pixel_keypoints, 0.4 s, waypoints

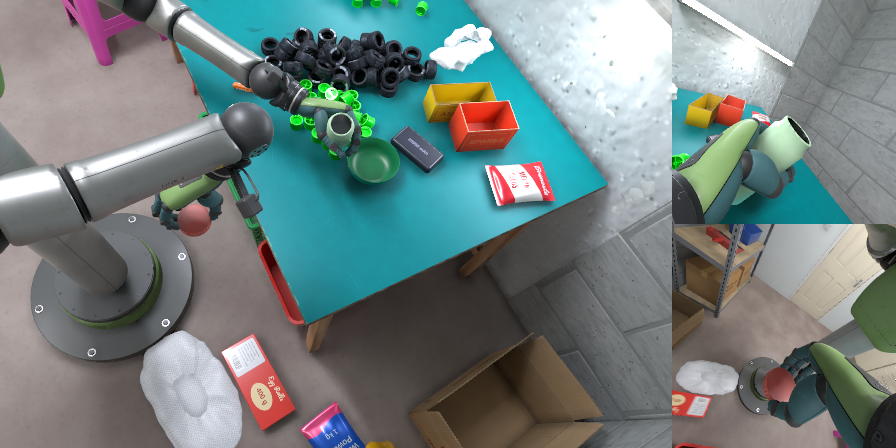R -236 -10 780, -10 41 90, -95 22 -21, 45, tips 16 18 124, 20 79 125, 5 77 126, -12 71 122, -28 73 109. L 25 -150 957, 36 93 3, -93 36 -2, 5, tips 16 -33 122, 21 -58 122, 4 -47 122, -12 -51 119, -27 -66 108. Camera 953, 10 -41 -91

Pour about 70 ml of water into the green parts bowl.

R344437500374484498344495502t502538487i500475494m501485496r500500500l500500500 L513286530535365553542359552t502475491i500509497m500501500r500501499l500501501
